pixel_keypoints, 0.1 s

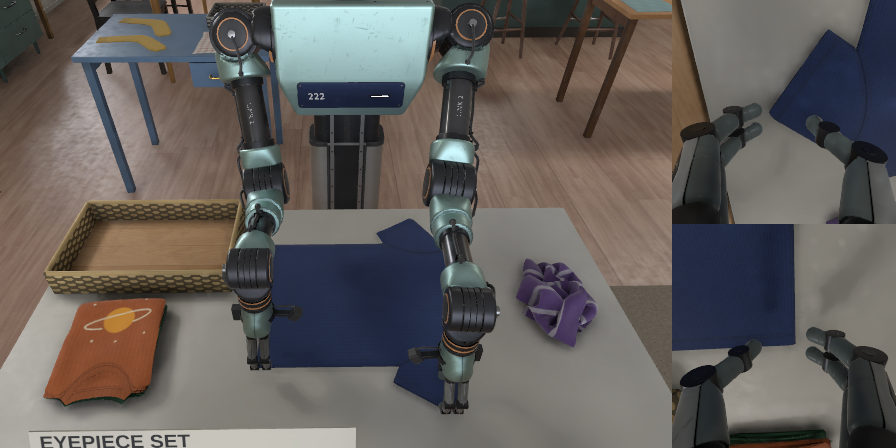R -145 251 965, 0 75 66, 1 66 -75, 47, tips 0 -33 145, 12 31 146, -12 31 146. L 206 309 898, 0 75 66, -1 -66 75, 47, tips 0 33 145, 12 -31 147, -12 -31 147. Base. Camera 872, 0 -75 -66

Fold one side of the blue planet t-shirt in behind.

R421630503429663505426709501t500500500i500500500m500500500 L618691503604720505612773501t500500500i500500500m500500500 B500500500
